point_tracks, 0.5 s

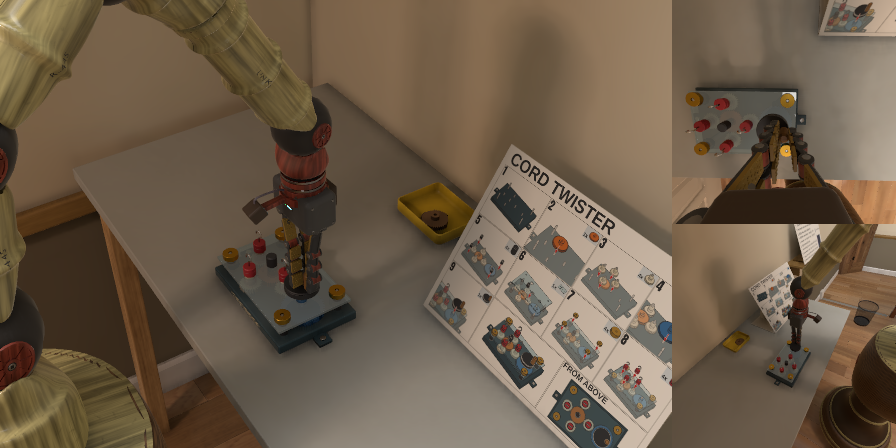R -43 81 1360, 1 77 64, 59 52 -63, 13. Base. Camera 1034, -1 -77 -64
0: (304.0, 215.2, 1.283)
1: (300.6, 269.9, 1.371)
2: (312.8, 281.8, 1.350)
base: (0.000, 0.000, 0.000)

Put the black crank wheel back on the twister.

0: (304.0, 218.1, 1.287)
1: (303.0, 274.7, 1.371)
2: (310.5, 282.0, 1.358)
